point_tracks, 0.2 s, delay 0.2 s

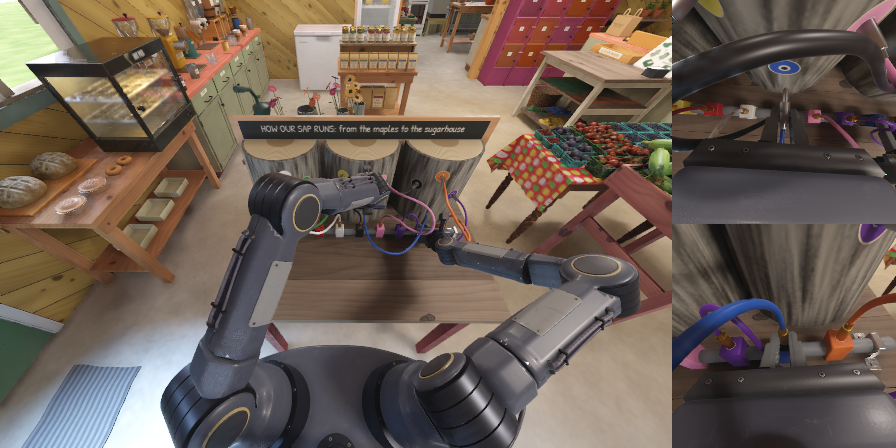R 351 9 907, 0 -34 94, 100 0 0, 12. L 103 -60 826, 0 17 99, 100 1 0, 14. Base. Head 0 50. Camera 771, 0 -64 -77
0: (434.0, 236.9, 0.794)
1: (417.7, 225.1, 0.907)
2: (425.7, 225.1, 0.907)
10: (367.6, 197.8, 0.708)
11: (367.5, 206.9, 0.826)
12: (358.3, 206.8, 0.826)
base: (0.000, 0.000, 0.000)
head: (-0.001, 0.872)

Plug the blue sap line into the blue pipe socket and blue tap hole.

0: (433.9, 237.1, 0.794)
1: (415.8, 225.2, 0.907)
2: (427.5, 225.2, 0.907)
10: (367.7, 197.8, 0.707)
11: (365.7, 206.8, 0.825)
12: (360.3, 206.8, 0.825)
